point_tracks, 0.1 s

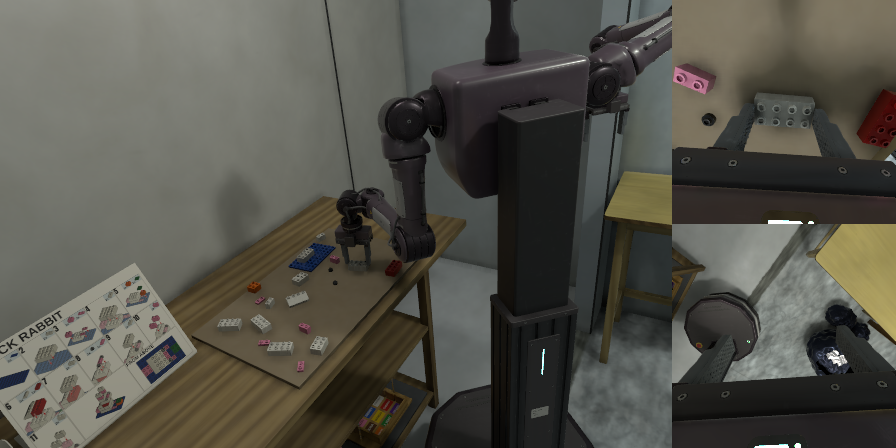R 844 -286 1496, 15 88 46, 98 -20 6, 110. L 71 118 1543, 15 88 46, 93 3 -36, 63. Base. Camera 864, -15 -88 -46
0: (606.0, 94.7, 1.442)
1: (582.5, 136.6, 1.492)
2: (621.2, 128.8, 1.500)
10: (351.7, 227.2, 1.487)
11: (368.8, 260.0, 1.528)
12: (344.8, 258.6, 1.557)
base: (0.000, 0.000, 0.000)

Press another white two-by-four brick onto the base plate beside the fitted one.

0: (605.9, 94.7, 1.442)
1: (582.5, 136.6, 1.492)
2: (621.2, 128.8, 1.501)
10: (351.8, 227.3, 1.488)
11: (366.4, 259.9, 1.531)
12: (347.2, 258.8, 1.555)
